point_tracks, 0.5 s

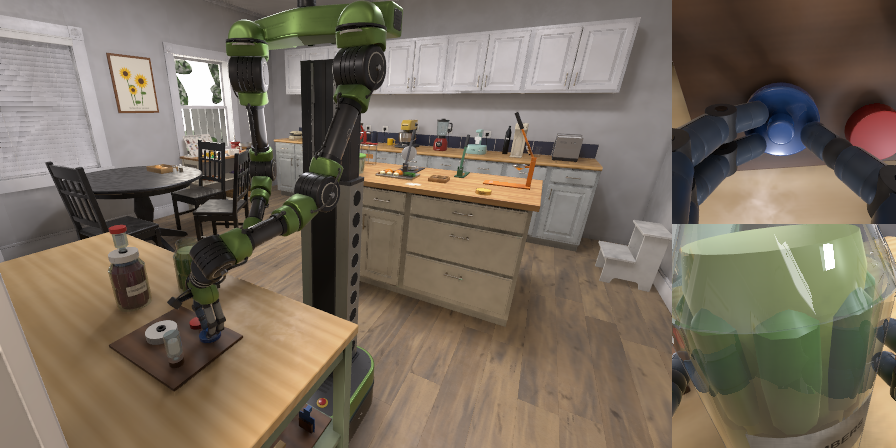R -476 149 1050, -86 31 -40, -49 -30 82, 114, tips 0 -66 146, 12 65 147, -12 65 147. L -326 265 831, -1 94 35, -76 -24 60, 21, tips 0 19 145, 12 -18 146, -12 -18 146. Base. Camera 1438, 1 -94 -35
0: (225.1, 255.9, 1.098)
1: (190.8, 278.2, 0.996)
2: (185.9, 260.8, 1.105)
3: (0.000, -0.066, 0.146)
4: (0.012, 0.065, 0.147)
5: (-0.012, 0.065, 0.147)
10: (201.7, 285.7, 0.789)
11: (203.7, 323.0, 0.843)
12: (212.0, 329.8, 0.819)
13: (0.000, 0.019, 0.145)
14: (0.012, -0.018, 0.146)
15: (-0.012, -0.018, 0.146)
base: (0.000, 0.000, 0.000)

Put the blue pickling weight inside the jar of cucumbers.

0: (225.2, 255.8, 1.096)
1: (190.6, 277.4, 0.998)
2: (186.1, 261.2, 1.099)
3: (0.000, -0.061, 0.146)
4: (0.012, 0.060, 0.147)
5: (-0.012, 0.060, 0.147)
10: (201.7, 286.0, 0.789)
11: (203.5, 323.0, 0.844)
12: (212.4, 330.3, 0.818)
13: (0.000, 0.021, 0.146)
14: (0.012, -0.019, 0.147)
15: (-0.012, -0.019, 0.146)
